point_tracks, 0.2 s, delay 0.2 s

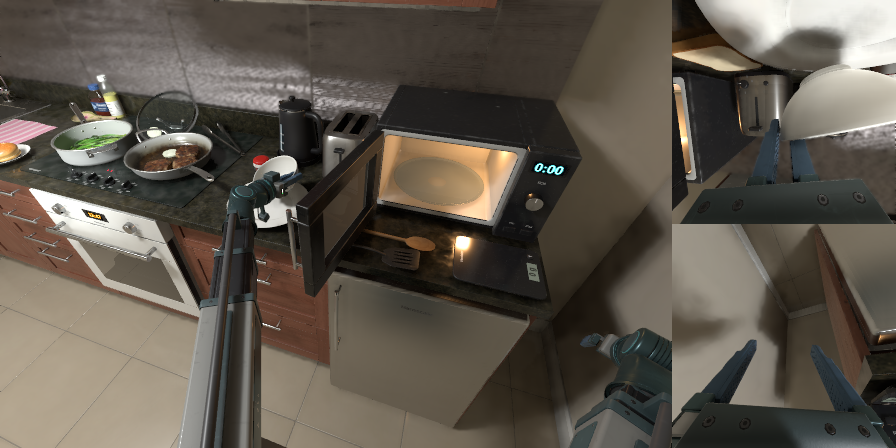R 593 289 680, 42 36 83, -68 -48 55, 80. L -125 -149 969, 46 -40 80, -89 -25 39, 13. Camera 1553, 0 -75 -66
0: (627.7, 356.0, 0.580)
1: (636.0, 373.3, 0.652)
2: (582.3, 340.3, 0.707)
10: (270.6, 186.6, 0.874)
11: (290.3, 173.9, 0.975)
12: (299.1, 175.9, 0.963)

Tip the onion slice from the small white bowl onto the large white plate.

0: (627.8, 356.2, 0.579)
1: (636.1, 373.5, 0.652)
2: (582.4, 340.5, 0.707)
10: (269.5, 184.0, 0.866)
11: (291.5, 169.6, 0.961)
12: (296.6, 169.0, 0.950)
